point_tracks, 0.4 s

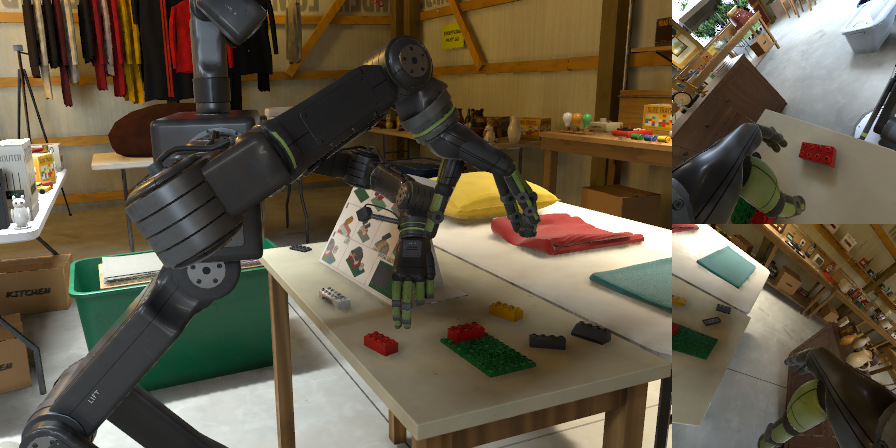R 178 4 764, 3 97 23, 99 -5 9, 96, tips 15 -12 123, 21 106 124, 4 106 125, -13 107 122, -28 104 102. L 129 166 1132, 3 97 24, 19 -24 95, 73, tips 15 -2 124, 23 -91 125, 7 -91 125, -10 -40 66, -21 -40 59. Base. Camera 496, -3 -97 -23
0: (477.7, 131.0, 0.736)
1: (430.2, 228.5, 0.759)
2: (519.2, 223.9, 0.769)
3: (0.015, -0.012, 0.123)
4: (0.021, 0.106, 0.124)
5: (0.004, 0.106, 0.125)
6: (-0.013, 0.107, 0.122)
7: (-0.028, 0.104, 0.102)
10: (403.4, 250.0, 1.104)
11: (405.5, 302.3, 1.177)
12: (401.5, 321.0, 1.088)
13: (0.015, -0.002, 0.124)
14: (0.023, -0.091, 0.125)
15: (0.007, -0.091, 0.125)
16: (-0.010, -0.040, 0.066)
17: (-0.021, -0.040, 0.059)
base: (0.000, 0.000, 0.000)

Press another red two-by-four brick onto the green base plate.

0: (477.8, 131.0, 0.736)
1: (430.3, 228.5, 0.759)
2: (519.2, 224.0, 0.769)
10: (387.2, 253.7, 1.102)
11: (401.9, 308.0, 1.163)
12: (372.2, 322.8, 1.096)
15: (0.007, -0.090, 0.125)
16: (-0.010, -0.041, 0.065)
